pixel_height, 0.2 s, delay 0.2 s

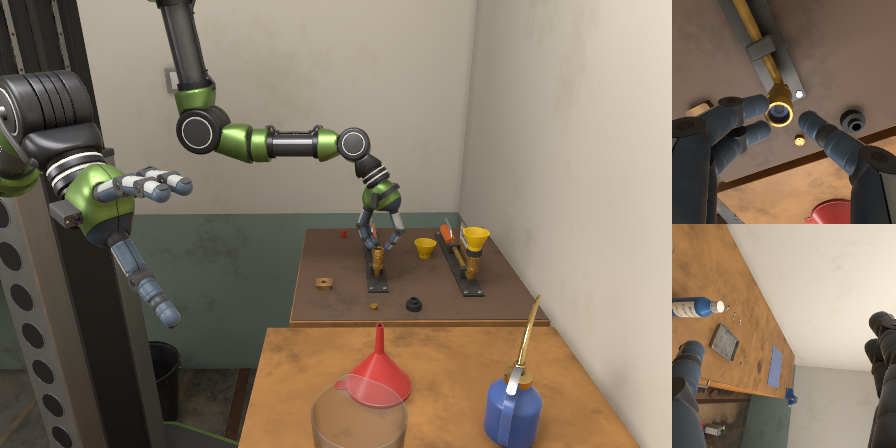R -163 198 414, 76 24 -60, 19 -97 -15, 126, tips 0 -75 146, 12 74 147, -12 74 147. L 98 467 1028, -1 100 0, 86 0 -51, 22, tips 0 20 146, 12 -20 146, -12 -18 145. Base. Camera 582, 0 38 93, 100 1 0

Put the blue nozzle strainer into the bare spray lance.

R166254383500500500500t500500500i500500500m500500500 L379243114500500500502t500501500i500499501m500497501 B500500500
